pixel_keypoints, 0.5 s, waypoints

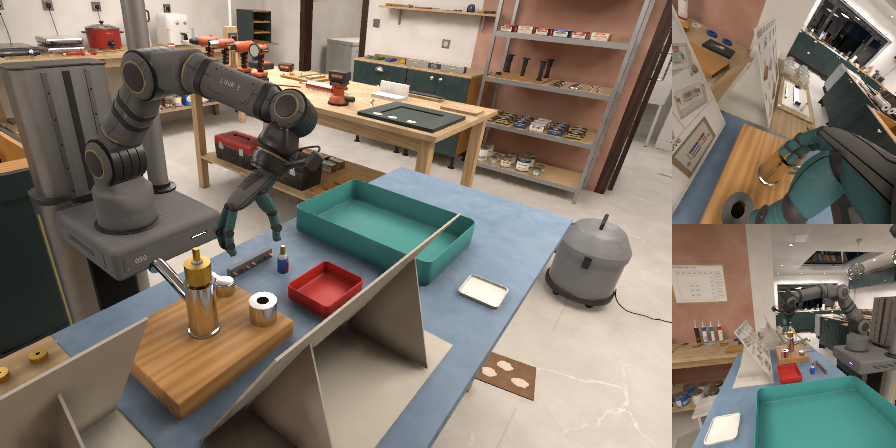R -134 28 686, 10 93 35, -87 25 -43, 64, tips 13 1 104, 20 77 106, 5 77 105. Base. Camera 560, 6 -88 -47

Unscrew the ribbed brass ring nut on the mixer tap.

R358400413395510428335513455t500499500i500500500m500500500 B500500500
